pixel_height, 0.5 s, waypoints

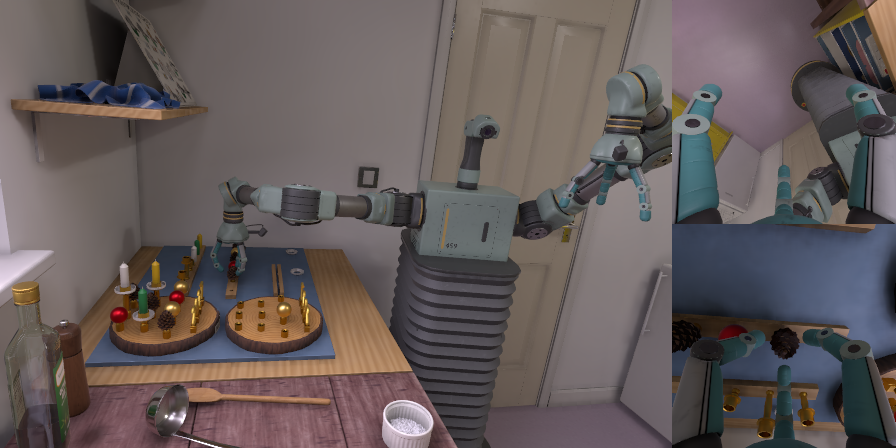R -282 494 1190, 0 100 0, -27 0 -96, 50, tips 0 -33 146, 29 16 147, -28 17 147. L 586 150 859, 0 100 0, -100 0 1, 142, tips 0 82 147, 71 -41 147, -71 -41 147. Base. Camera 568, 2 27 96, 100 -8 0

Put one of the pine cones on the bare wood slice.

R232272054499500500499t500500500i500500500m500500500 L602204418 B500500500
